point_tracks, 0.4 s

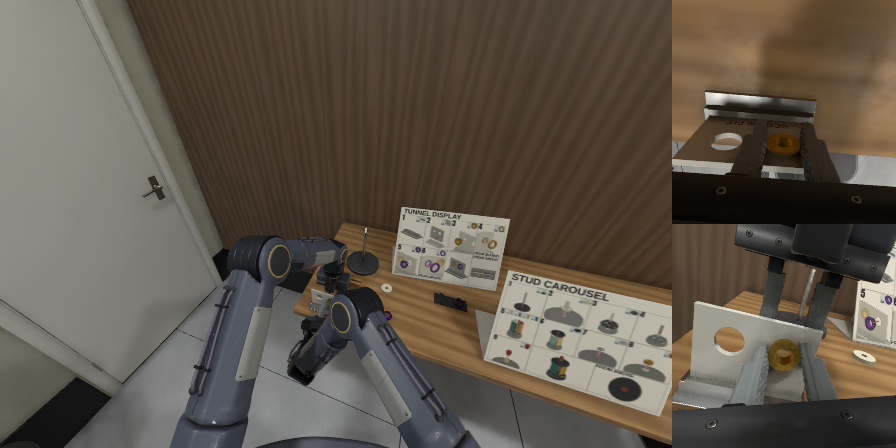R -19 289 811, 34 -55 76, 89 -7 -45, 29. L -10 270 831, -2 83 56, 94 20 -28, 29. Base. Camera 773, 0 -81 -59
0: (316.2, 333.4, 0.720)
1: (323.8, 302.1, 0.822)
2: (335.6, 303.3, 0.800)
10: (332.7, 273.1, 0.764)
11: (338.5, 297.8, 0.824)
12: (326.3, 293.9, 0.838)
base: (0.000, 0.000, 0.000)

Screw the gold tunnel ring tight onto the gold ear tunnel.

0: (316.4, 333.5, 0.720)
1: (327.3, 302.2, 0.815)
2: (332.3, 303.1, 0.807)
10: (332.4, 273.1, 0.764)
11: (334.8, 296.7, 0.828)
12: (329.7, 295.0, 0.834)
